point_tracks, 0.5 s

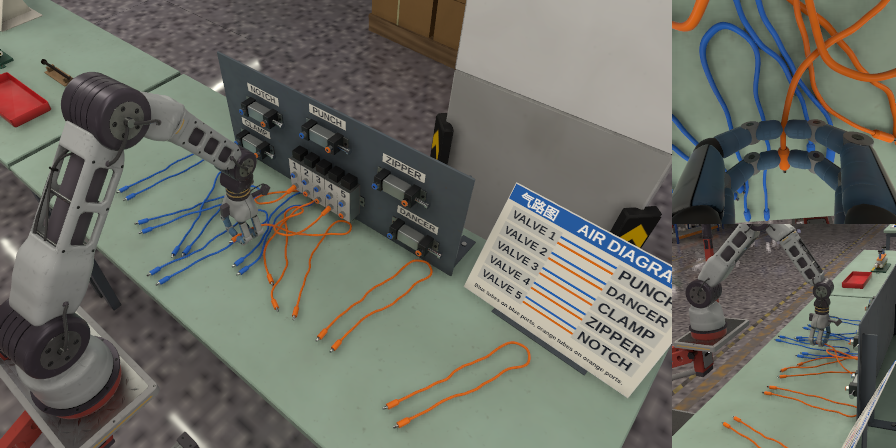R -249 31 1392, -5 71 70, 68 54 -50, 1, tips 18 -8 129, 18 9 129, -18 11 131, -18 -12 131. Base. Camera 1089, -2 -67 -74
0: (238.5, 201.6, 1.308)
1: (239.8, 232.6, 1.397)
2: (244.4, 236.9, 1.387)
3: (0.018, -0.008, 0.129)
4: (0.018, 0.009, 0.129)
5: (-0.018, 0.011, 0.131)
6: (-0.018, -0.012, 0.131)
base: (0.000, 0.000, 0.000)

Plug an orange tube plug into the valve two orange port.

0: (238.0, 191.3, 1.294)
1: (240.2, 226.5, 1.375)
2: (247.6, 227.1, 1.373)
3: (0.018, 0.004, 0.121)
4: (0.018, -0.012, 0.115)
5: (-0.018, -0.013, 0.113)
6: (-0.018, 0.013, 0.113)
